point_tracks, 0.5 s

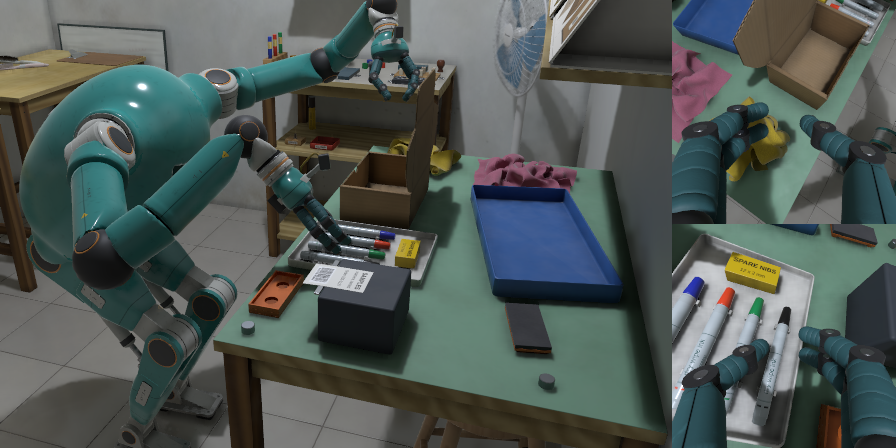R 6 27 1089, 67 74 11, -4 18 -98, 28, tips 0 -23 146, 12 22 147, -12 22 147. L 141 -302 1470, 13 96 -23, -98 9 -20, 30, tips 0 24 146, 12 -23 147, -12 -23 147. Base. Camera 548, 1 -90 -43
0: (291.1, 186.5, 1.076)
1: (338.9, 235.7, 1.113)
2: (338.1, 241.5, 1.066)
3: (0.000, -0.023, 0.146)
4: (0.012, 0.022, 0.147)
5: (-0.012, 0.022, 0.147)
10: (388.1, 45.7, 1.498)
11: (385.7, 92.9, 1.465)
12: (406.5, 91.8, 1.475)
13: (0.000, 0.024, 0.146)
14: (0.012, -0.023, 0.147)
15: (-0.012, -0.023, 0.147)
base: (0.000, 0.000, 0.000)

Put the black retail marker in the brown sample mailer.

0: (291.0, 200.8, 1.091)
1: (338.1, 249.5, 1.123)
2: (337.5, 254.5, 1.086)
3: (0.000, -0.018, 0.146)
4: (0.012, 0.017, 0.147)
5: (-0.012, 0.017, 0.147)
10: (388.1, 45.7, 1.498)
11: (385.6, 92.9, 1.465)
12: (406.6, 91.8, 1.475)
